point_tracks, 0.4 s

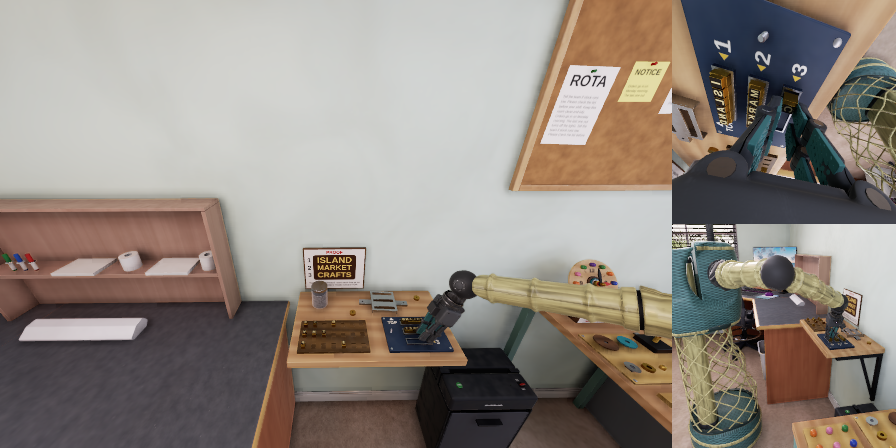R 316 385 785, -37 85 37, 1 40 -92, 17. Base. Camera 728, 0 -91 -41
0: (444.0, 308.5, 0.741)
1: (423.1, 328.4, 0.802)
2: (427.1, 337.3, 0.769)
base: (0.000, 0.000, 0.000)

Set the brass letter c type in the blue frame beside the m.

0: (443.8, 309.2, 0.742)
1: (423.4, 330.0, 0.799)
2: (426.5, 337.0, 0.773)
